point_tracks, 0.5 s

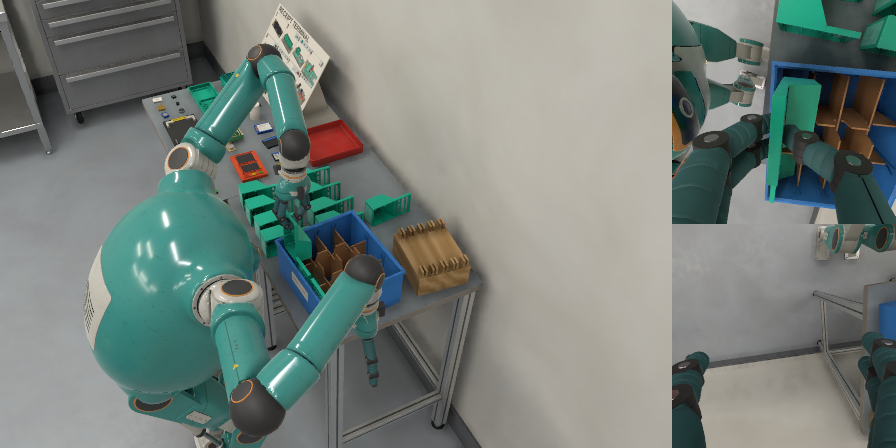R 49 258 1394, -1 71 70, -34 -66 67, 126, tips 0 -75 146, 12 74 147, -12 74 147. L -110 -8 1713, -7 73 68, 85 -31 43, 0, tips 0 5 145, 12 -7 146, -12 -8 145. Base. Camera 2201, 0 -72 -70
0: (361.1, 312.4, 1.311)
1: (372.3, 378.0, 1.346)
2: (346.4, 321.9, 1.443)
3: (0.000, -0.075, 0.146)
4: (0.012, 0.074, 0.147)
5: (-0.012, 0.074, 0.147)
10: (292.5, 183.1, 1.632)
11: (294.8, 218.7, 1.718)
12: (287.8, 221.2, 1.709)
13: (0.000, 0.005, 0.145)
14: (0.012, -0.007, 0.146)
15: (-0.012, -0.008, 0.145)
base: (0.000, 0.000, 0.000)

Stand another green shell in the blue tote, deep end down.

0: (361.0, 312.5, 1.311)
1: (372.2, 378.0, 1.346)
2: (346.3, 321.9, 1.443)
10: (290.2, 189.5, 1.652)
11: (292.5, 224.8, 1.737)
12: (285.5, 227.3, 1.728)
13: (0.000, 0.000, 0.143)
14: (0.012, -0.004, 0.145)
15: (-0.012, -0.005, 0.144)
